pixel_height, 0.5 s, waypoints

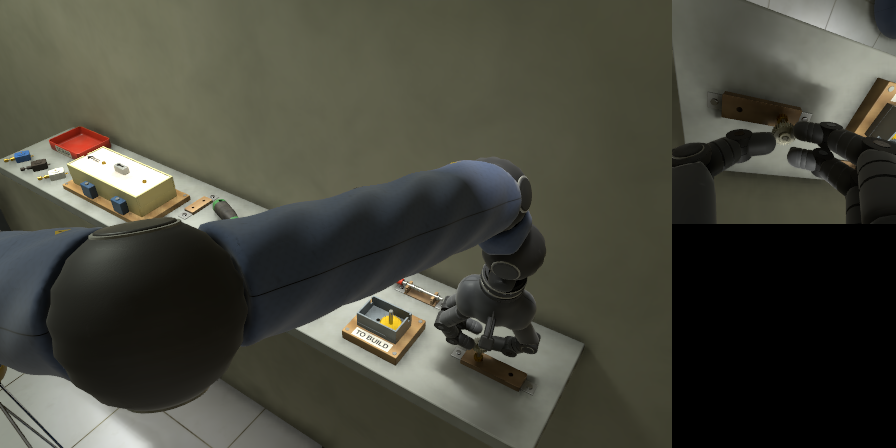R 208 709 618, 2 96 27, -91 -10 41, 14, tips 0 -20 159, 15 19 161, -15 15 159. Base. Camera 758, -2 60 80, 100 4 0

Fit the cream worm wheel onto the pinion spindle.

R480346037500500500486t500502498i500495498m500500500 B500500500
